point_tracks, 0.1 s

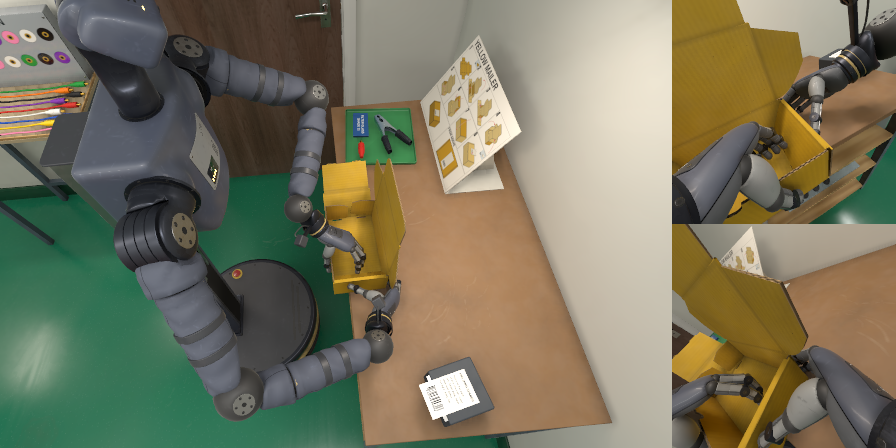R 94 152 1064, -46 -42 78, 89 -25 39, 96, tips 15 -13 123, 21 107 123, 4 107 125, -13 105 122, -28 105 102. L 21 124 1098, 8 80 59, -99 2 10, 63, tips 15 -7 125, 21 -85 126, 4 -85 125, -12 -82 121, -27 -84 109. Base. Camera 1901, -4 -51 -86
0: (395.5, 305.1, 0.971)
1: (351.2, 286.0, 1.042)
2: (387.7, 272.7, 1.087)
3: (0.015, -0.013, 0.123)
4: (0.021, 0.107, 0.123)
5: (0.004, 0.107, 0.125)
6: (-0.013, 0.105, 0.122)
7: (-0.028, 0.105, 0.102)
10: (339.5, 233.6, 1.027)
11: (327.8, 267.4, 1.103)
12: (357.3, 267.2, 1.094)
13: (0.015, -0.007, 0.125)
14: (0.021, -0.085, 0.126)
15: (0.004, -0.085, 0.125)
16: (-0.012, -0.082, 0.121)
17: (-0.027, -0.084, 0.109)
base: (0.000, 0.000, 0.000)

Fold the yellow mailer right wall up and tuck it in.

0: (394.6, 304.8, 0.972)
1: (350.3, 285.6, 1.043)
2: (386.8, 272.5, 1.088)
3: (0.015, -0.012, 0.123)
4: (0.022, 0.105, 0.124)
5: (0.003, 0.106, 0.126)
6: (-0.013, 0.103, 0.123)
7: (-0.028, 0.105, 0.101)
10: (339.9, 233.7, 1.027)
11: (328.4, 267.5, 1.102)
12: (357.7, 267.3, 1.094)
13: (0.015, -0.009, 0.125)
14: (0.021, -0.088, 0.126)
